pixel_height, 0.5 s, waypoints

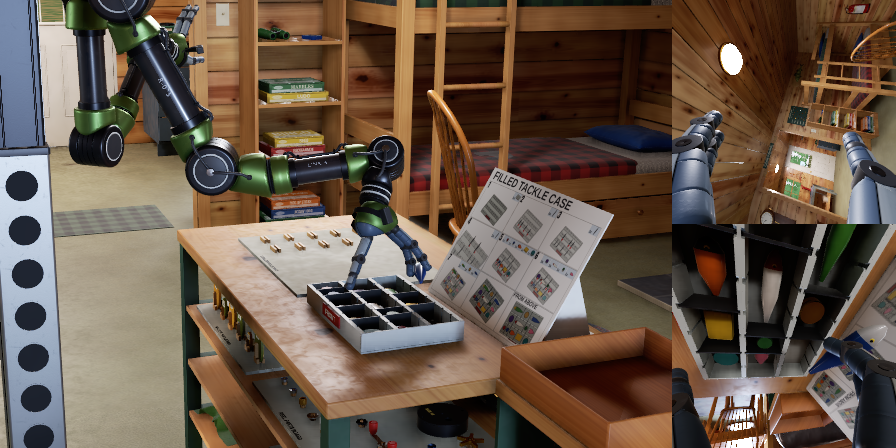R 119 621 1907, 31 92 -23, 79 -11 61, 126, tips 0 -104 126, 12 50 146, -12 78 145. L -382 240 2857, 35 -29 89, 10 96 27, 126, tips 0 75 145, 12 -74 147, -12 -74 147. Base. Camera 718, 0 26 97, 100 -1 0

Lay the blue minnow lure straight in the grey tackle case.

R415298083489461536499t500500500i500507499m500494502 L195034478i500500500m500500500 B500500500
